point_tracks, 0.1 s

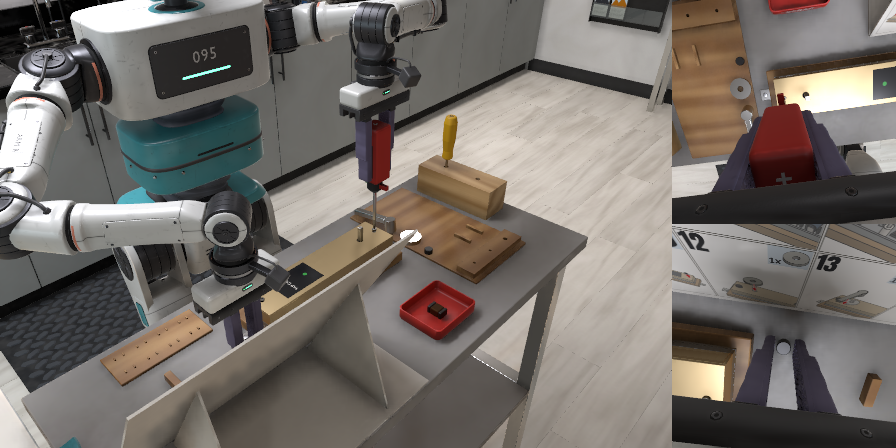R -142 208 923, 2 83 55, -71 40 -58, 22. L 71 -101 1045, 3 84 55, -71 40 -58, 42. Base. Camera 696, -2 -83 -55
0: (238.8, 295.2, 0.857)
1: (257.4, 344.9, 0.935)
2: (236.8, 358.8, 0.911)
10: (374.3, 105.7, 0.980)
11: (362.4, 173.9, 1.028)
12: (385.0, 162.1, 1.063)
base: (0.000, 0.000, 0.000)

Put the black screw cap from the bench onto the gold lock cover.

0: (239.4, 295.9, 0.857)
1: (252.8, 349.1, 0.929)
2: (242.9, 355.7, 0.918)
10: (375.3, 111.1, 0.986)
11: (364.8, 177.8, 1.036)
12: (383.7, 168.0, 1.066)
